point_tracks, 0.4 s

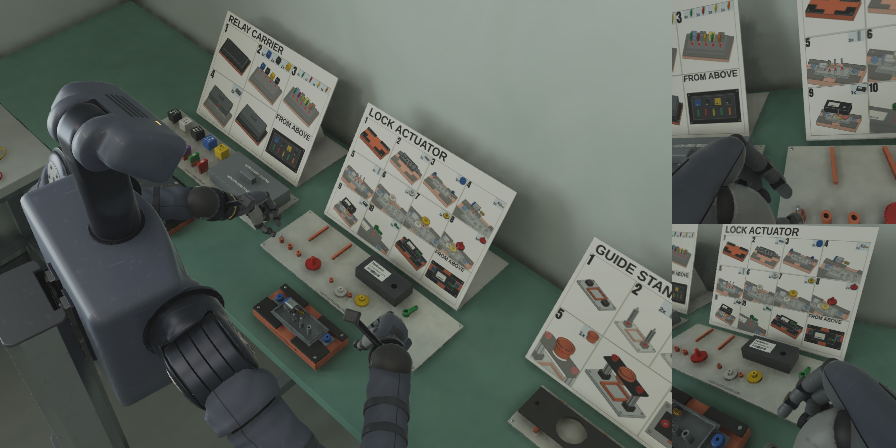R 57 220 1521, -46 28 84, 61 -59 53, 14, tips 15 26 124, 15 67 125, 6 43 74, -10 40 66, -21 39 60. L -143 7 1805, 46 67 58, -36 74 -56, 6, tips 15 -32 125, 16 -62 125, 6 -44 74, -10 -40 66, -22 -39 59. Camera 1388, -1 -68 -73
0: (396.1, 324.5, 1.420)
1: (358.9, 340.9, 1.512)
2: (369.1, 329.4, 1.530)
3: (0.015, 0.026, 0.124)
4: (0.015, 0.067, 0.125)
5: (0.006, 0.043, 0.074)
6: (-0.010, 0.040, 0.066)
7: (-0.021, 0.039, 0.060)
10: (246.1, 190.3, 1.735)
11: (271.2, 230.1, 1.798)
12: (275.7, 221.7, 1.812)
13: (0.015, -0.032, 0.125)
14: (0.016, -0.062, 0.125)
15: (0.006, -0.044, 0.074)
16: (-0.010, -0.040, 0.066)
17: (-0.022, -0.039, 0.059)

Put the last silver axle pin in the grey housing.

0: (396.2, 324.6, 1.420)
1: (358.8, 340.9, 1.512)
2: (369.2, 329.4, 1.530)
3: (0.014, 0.026, 0.124)
10: (247.9, 191.4, 1.740)
11: (272.9, 231.0, 1.803)
12: (277.4, 222.6, 1.817)
14: (0.016, -0.061, 0.125)
17: (-0.021, -0.039, 0.059)
